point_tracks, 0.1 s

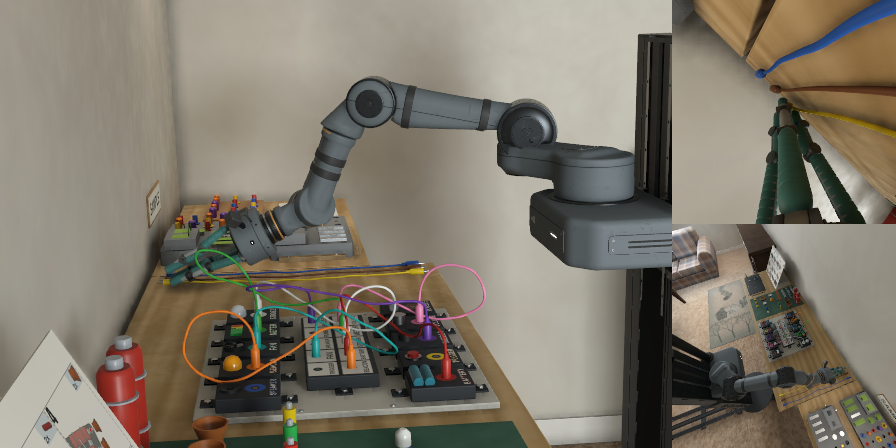R -312 99 1903, -89 45 3, 44 87 23, 15. Camera 515, -3 -98 -21
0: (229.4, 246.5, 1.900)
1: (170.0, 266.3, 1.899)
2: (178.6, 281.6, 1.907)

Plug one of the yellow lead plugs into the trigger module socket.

0: (229.5, 224.2, 1.887)
1: (171.9, 248.9, 1.885)
2: (177.0, 257.6, 1.890)
